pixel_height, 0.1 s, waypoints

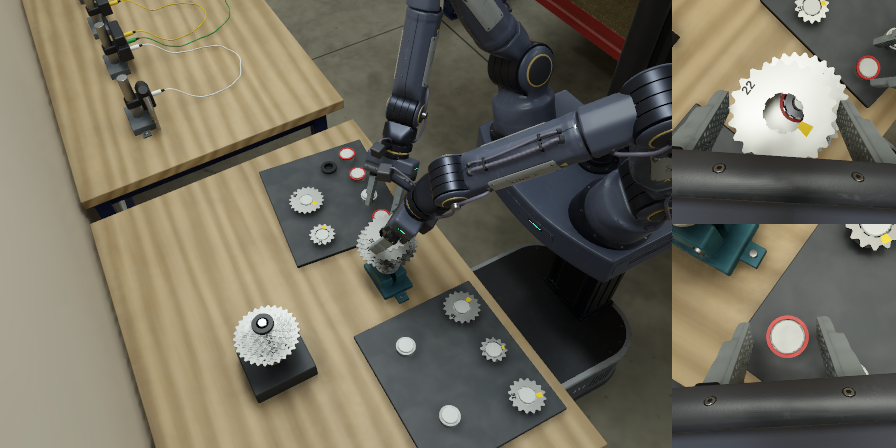R 18 1058 881, -27 84 -47, -87 0 50, 53. L 24 919 705, -45 86 25, 49 0 87, 90. Base. Camera 1123, -6 78 62, 100 8 0

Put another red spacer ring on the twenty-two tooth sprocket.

R381206058500500500500 L385222192500505499490 B500500500
